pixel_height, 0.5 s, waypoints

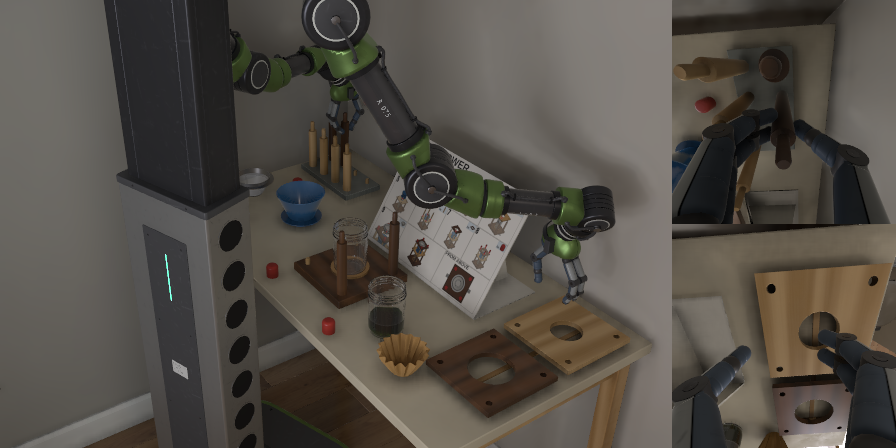R 474 1071 1505, 0 100 -3, 57 -2 -82, 74, tips 0 -46 146, 12 45 147, -12 45 147. L 24 1023 2235, 1 100 0, 91 -1 42, 16, tips 0 17 145, 12 -15 147, -12 -15 147. Base. Camera 1170, 0 52 86, 100 0 0

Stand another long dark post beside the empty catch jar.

R553285100t500500500i500500500m500500500 L357114218500514500484t500487496i500511496m500509497 B500500500
